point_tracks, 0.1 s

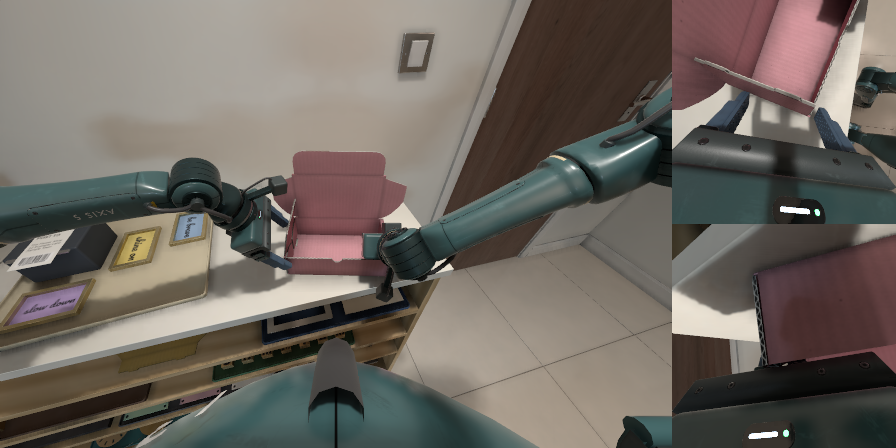R 109 42 548, 2 -1 100, -100 -1 2, 9. L -110 39 491, 41 44 80, 15 83 -54, 92. Base. Head 0 43. Camera 434, 0 -73 -68
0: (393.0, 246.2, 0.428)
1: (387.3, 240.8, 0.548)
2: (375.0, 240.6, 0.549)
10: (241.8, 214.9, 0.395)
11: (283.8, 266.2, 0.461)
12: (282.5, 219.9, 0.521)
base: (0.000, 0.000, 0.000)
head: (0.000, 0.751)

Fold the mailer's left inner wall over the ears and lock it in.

0: (392.8, 246.2, 0.429)
1: (385.2, 240.7, 0.548)
2: (376.7, 240.5, 0.549)
10: (250.3, 211.4, 0.402)
11: (287.7, 263.8, 0.466)
12: (288.9, 220.1, 0.525)
head: (0.002, 0.751)
